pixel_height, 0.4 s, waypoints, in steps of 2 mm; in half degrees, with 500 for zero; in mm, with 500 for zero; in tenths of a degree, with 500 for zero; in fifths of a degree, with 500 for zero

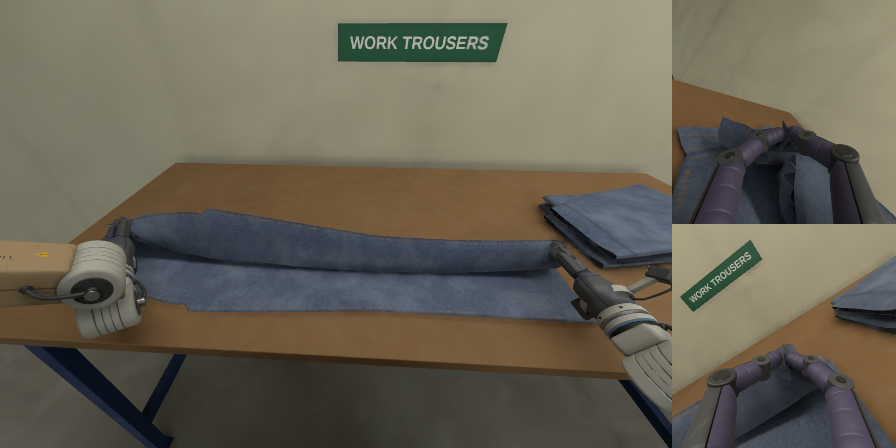R 433 349 400, 7 0 100, 82 57 -5, 0, tips 0 -9 143, 0 7 143. L -465 342 459, -53 -2 85, 61 -71 36, 0, tips 0 11 145, 0 -6 144. Base. Head 3 35. Camera 1238, 0 58 81, 100 0 0

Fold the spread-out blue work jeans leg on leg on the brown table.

R565251445500501500500t500526484i500463473 L108231448500500500500t500469479i500539469 B500500500 E500500
